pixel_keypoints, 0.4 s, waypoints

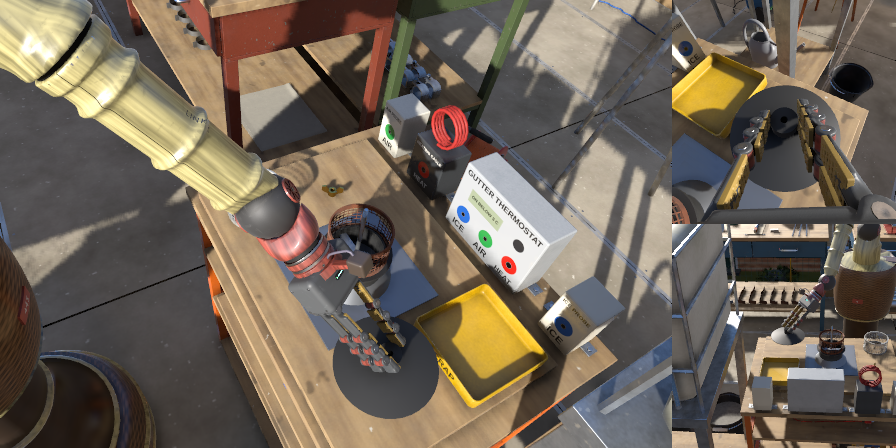R 74 181 730, 58 73 35, -47 66 -59, 34. Camera 1580, 10 -62 -78

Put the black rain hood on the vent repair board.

R501652554548724534542740562
